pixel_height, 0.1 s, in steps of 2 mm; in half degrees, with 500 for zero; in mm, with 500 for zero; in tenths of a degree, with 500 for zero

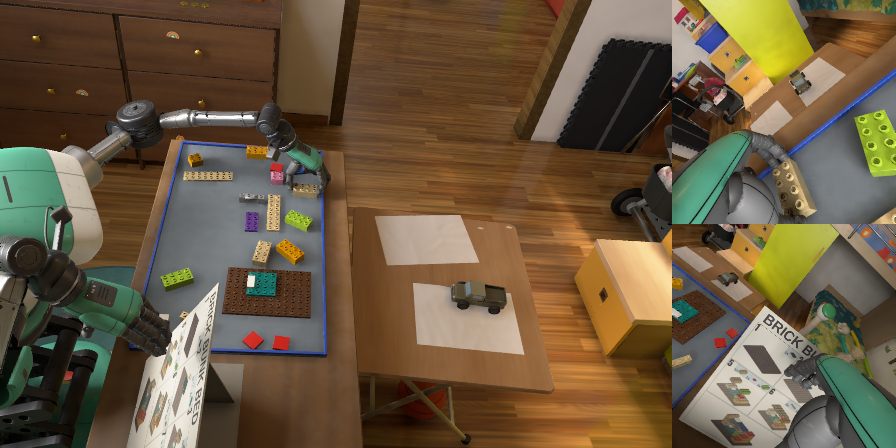R -240 789 504, 0 100 0, 100 0 3, 96, tips 15 -12 123, 21 106 124, 4 106 125, -13 107 122, -28 104 102. L 35 1014 1133, -1 100 0, -100 -1 1, 59, tips 15 -10 125, 24 -84 125, 6 -84 125, -10 -40 63, -21 -39 57. Base. Camera 1821, 8 71 70, 99 -11 0

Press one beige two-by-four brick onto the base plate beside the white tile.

R125332516 L305185407500500500485t501483499i499509500m500508499r500500498l500499498 B500500500
